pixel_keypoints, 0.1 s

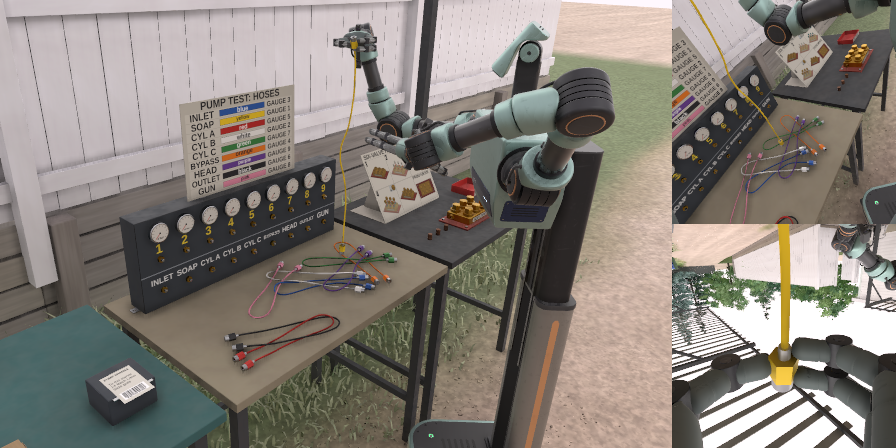R 51 -506 1607, -13 41 -90, 99 7 -11, 13, tips 0 -16 129, 12 13 130, -12 13 130. L 177 -173 1423, -3 -8 100, 90 44 7, 126, tips 0 102 126, 12 -103 129, -12 -103 129. Base. Camera 981, 3 -91 -42

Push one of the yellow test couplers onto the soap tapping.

R521225500513232500521233500t500514492i500488493m500488493 L578392500595415500543376500t500500500i500500500m500500500 B500500500
